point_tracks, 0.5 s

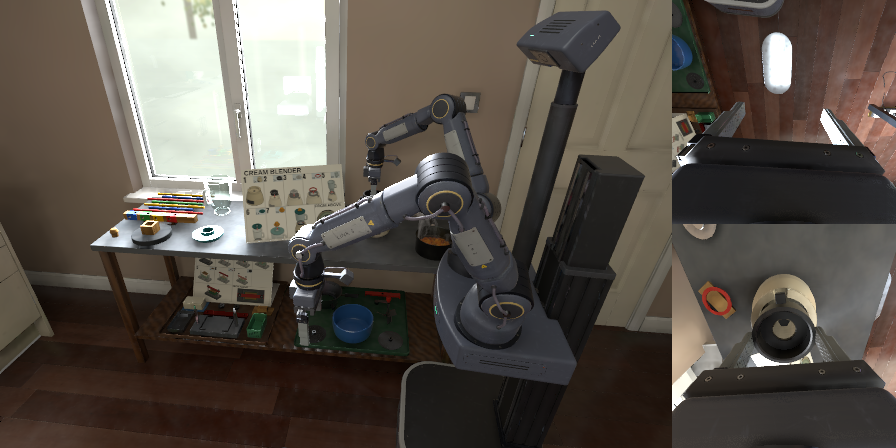R 155 -126 1562, 0 88 48, -11 48 -87, 84. L -60 240 922, 0 88 48, -19 47 -86, 110. Base. Camera 811, 0 -88 -48
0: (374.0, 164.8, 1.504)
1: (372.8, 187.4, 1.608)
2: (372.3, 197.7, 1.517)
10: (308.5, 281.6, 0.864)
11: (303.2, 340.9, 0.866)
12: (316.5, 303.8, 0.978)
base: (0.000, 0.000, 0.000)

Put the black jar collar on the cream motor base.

0: (373.6, 171.4, 1.518)
1: (372.3, 193.9, 1.617)
2: (372.0, 203.4, 1.534)
10: (308.6, 281.6, 0.864)
11: (303.2, 340.8, 0.866)
12: (316.5, 303.7, 0.978)
base: (0.000, 0.000, 0.001)
